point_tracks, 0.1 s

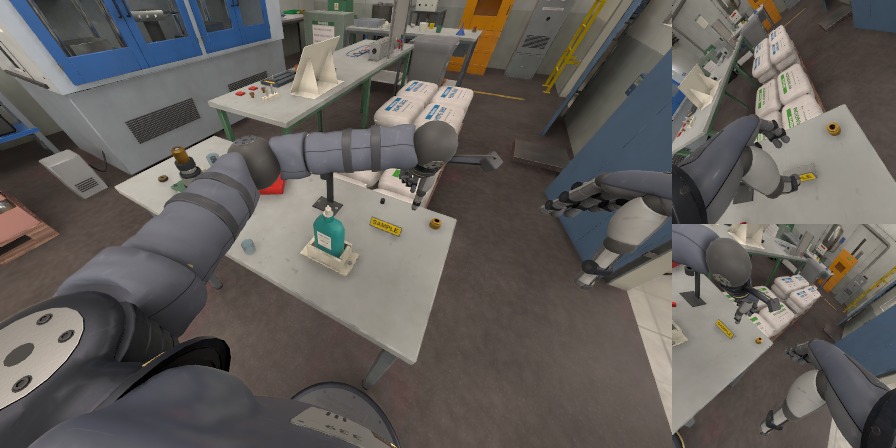R 309 21 299, -7 62 79, 24 -75 61, 96, tips 15 -12 123, 21 106 124, 4 106 125, -13 107 122, -28 104 102. L 206 -70 575, 1 67 74, -29 71 -64, 50, tips 15 -14 124, 24 -79 126, 6 -79 125, -10 -40 66, -21 -39 60. Camera 1393, 0 -67 -74
0: (681.3, 164.8, 0.205)
1: (585.5, 277.7, 0.264)
2: (551.0, 207.6, 0.335)
3: (0.015, -0.012, 0.123)
4: (0.021, 0.106, 0.124)
5: (0.004, 0.106, 0.125)
6: (-0.013, 0.107, 0.122)
7: (-0.028, 0.104, 0.102)
10: (429.2, 153.6, 0.486)
11: (414.3, 204.6, 0.553)
12: (416.0, 187.4, 0.597)
13: (0.015, -0.014, 0.124)
14: (0.024, -0.079, 0.126)
15: (0.006, -0.079, 0.125)
16: (-0.010, -0.040, 0.066)
17: (-0.021, -0.039, 0.060)

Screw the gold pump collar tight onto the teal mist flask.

0: (681.0, 165.4, 0.205)
1: (585.4, 278.3, 0.263)
2: (550.8, 208.1, 0.335)
10: (439.5, 165.5, 0.524)
11: (425.9, 212.1, 0.590)
12: (423.8, 194.9, 0.636)
15: (0.007, -0.079, 0.126)
17: (-0.022, -0.039, 0.060)
